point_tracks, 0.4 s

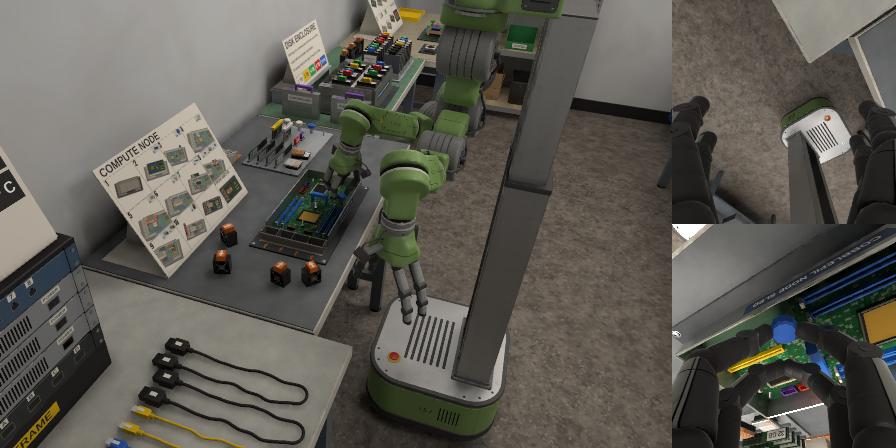R 6 -95 1529, -19 70 69, -72 37 -58, 17, tips 17 -16 146, 18 17 146, -18 4 142, -18 -5 142. L 100 127 1012, -4 81 58, -58 -49 65, 126, tips 18 74 147, 18 -74 147, -18 -74 147, -18 74 147. Base. Camera 863, 4 -81 -58
0: (345.6, 157.2, 1.446)
1: (341.9, 187.8, 1.539)
2: (332.5, 192.1, 1.518)
3: (0.017, -0.016, 0.146)
4: (0.018, 0.017, 0.146)
5: (-0.018, 0.004, 0.142)
6: (-0.018, -0.005, 0.142)
10: (394.4, 239.5, 0.942)
11: (364.0, 268.3, 1.059)
12: (413.4, 312.5, 0.965)
13: (0.018, 0.074, 0.147)
14: (0.018, -0.074, 0.147)
15: (-0.018, -0.074, 0.147)
16: (-0.018, 0.074, 0.147)
base: (0.000, 0.000, 0.000)

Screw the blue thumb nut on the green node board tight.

0: (345.0, 157.1, 1.446)
1: (341.2, 188.4, 1.536)
2: (334.7, 190.4, 1.525)
3: (0.019, 0.016, 0.126)
4: (0.016, -0.027, 0.116)
5: (-0.018, -0.028, 0.116)
6: (-0.018, 0.028, 0.117)
10: (394.4, 239.2, 0.942)
11: (364.1, 268.1, 1.059)
12: (413.4, 312.3, 0.965)
